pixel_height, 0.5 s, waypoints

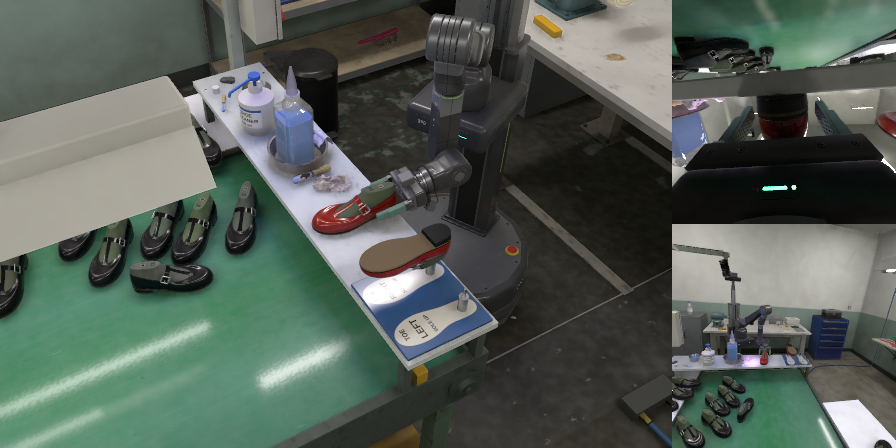R 82 1209 1345, -91 21 -35, 36 0 -93, 88. Base. Camera 1243, -1 69 72, 100 1 0

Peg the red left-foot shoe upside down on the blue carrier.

R369203033500500500460 B500500500
